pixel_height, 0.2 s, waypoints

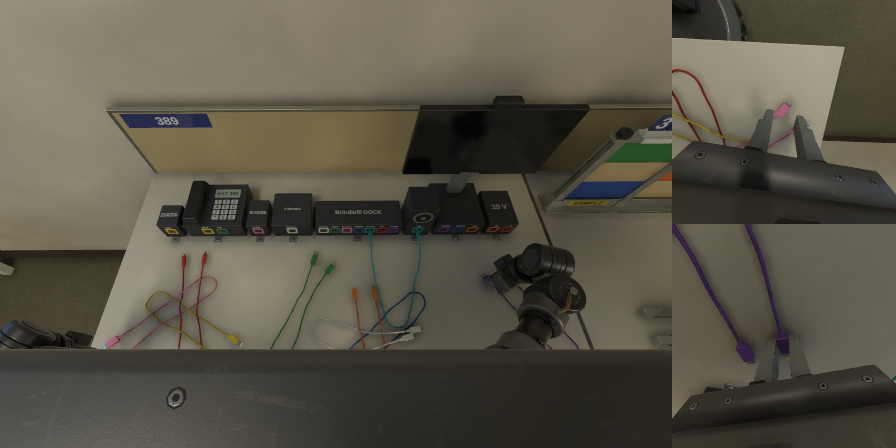R 429 815 292, -10 98 16, -83 0 -56, 15. L -530 753 78, 0 100 0, -98 0 18, 30. Base. Head 0 60. Camera 829, 0 87 50, 100 0 0

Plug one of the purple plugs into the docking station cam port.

R493276035501500500486 L099361076 B500500500 E500499
